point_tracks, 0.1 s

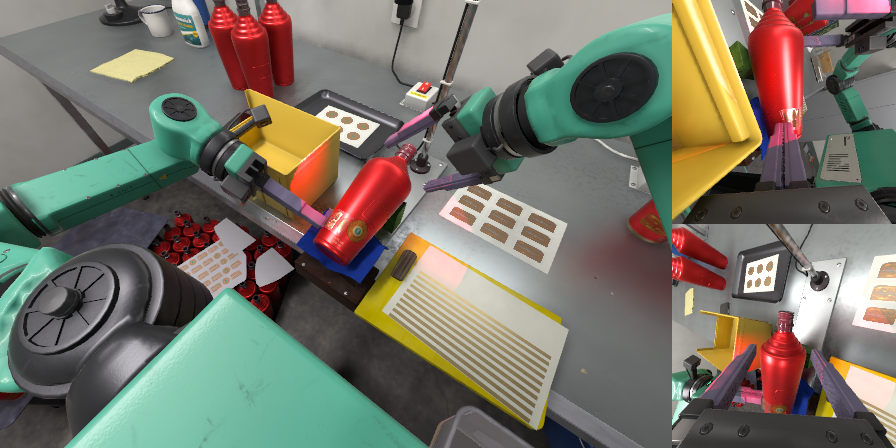R 114 -88 394, -38 5 92, 70 66 26, 80. L -30 -7 401, 82 57 11, 23 -15 -96, 1. Camera 414, 0 -59 -81
0: (486.9, 133.9, 0.283)
1: (390.7, 137.1, 0.381)
2: (433.7, 186.7, 0.407)
10: (246.2, 170.9, 0.388)
11: (316.1, 217.0, 0.391)
12: (313.9, 219.3, 0.411)

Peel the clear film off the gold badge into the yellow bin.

0: (478.7, 131.8, 0.285)
1: (379.4, 147.3, 0.379)
2: (425.3, 196.1, 0.400)
10: (246.6, 171.1, 0.389)
11: (316.4, 217.3, 0.392)
12: (314.2, 219.5, 0.411)
